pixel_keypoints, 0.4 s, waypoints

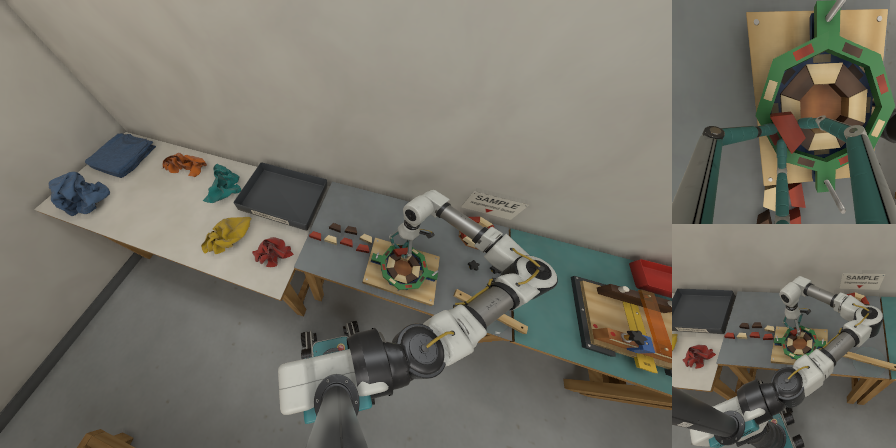R 295 115 1050, 3 56 83, -79 52 -33, 28, tips 0 -17 197, 26 14 200, -13 4 196. Base. Camera 1045, -1 -50 -87

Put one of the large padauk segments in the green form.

R570513484569528488560539483t500496500i503502500m496503500 B500500500
